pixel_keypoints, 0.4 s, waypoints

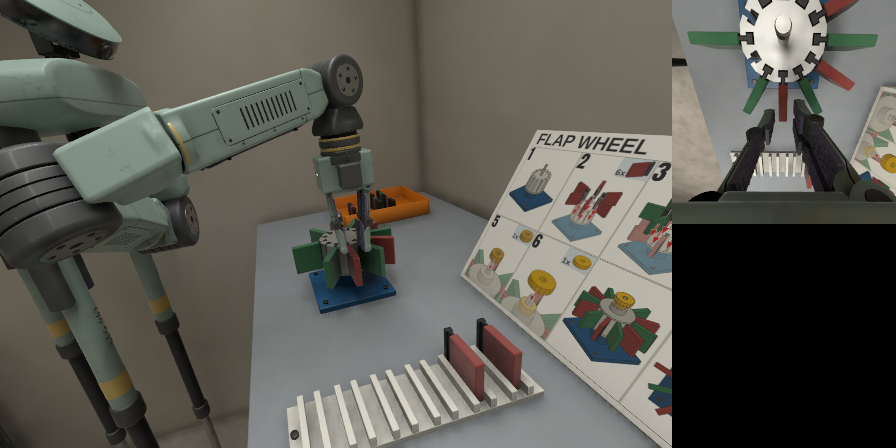R 29 27 540, 14 93 33, 96 -21 17, 23. Base. Camera 349, -14 -93 -34

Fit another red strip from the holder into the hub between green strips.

R542402305535533319566522323 B500500500
